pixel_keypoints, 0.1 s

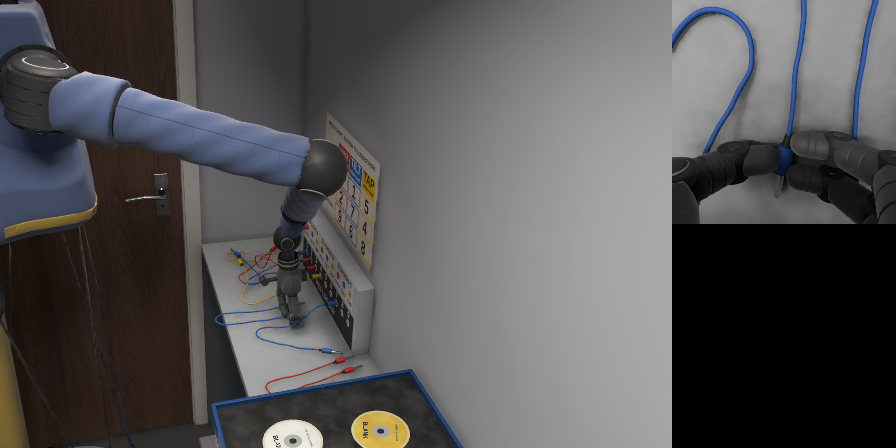R -130 272 1973, 1 89 46, -26 -44 86, 7, tips 0 -15 158, 15 14 159, -15 13 159. Base. Camera 1144, 6 -89 -45

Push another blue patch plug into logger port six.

R453581498455636500453631496t500505497i500496498m500496498 B500500500
